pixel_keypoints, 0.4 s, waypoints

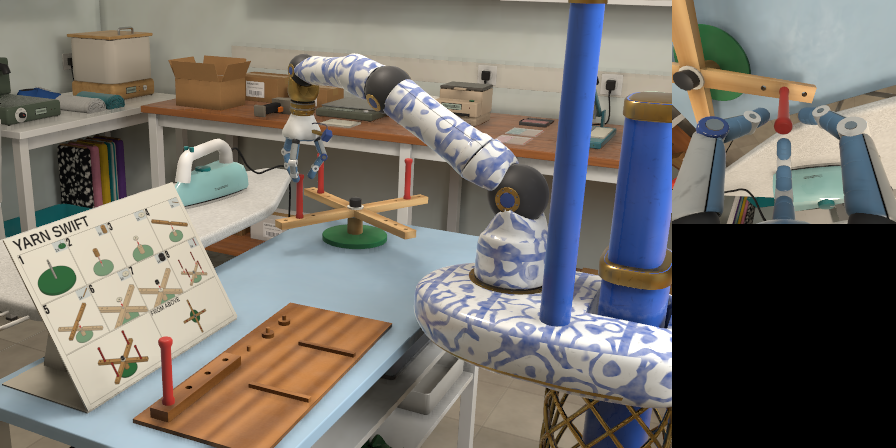R -88 -123 2004, -5 93 35, -97 3 -23, 38, tips 0 -27 146, 24 13 146, -24 14 146. Base. Camera 1465, 2 -95 -30

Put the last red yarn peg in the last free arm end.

R459327460469402464443404458t500500500i500500500m500500500 B500500500
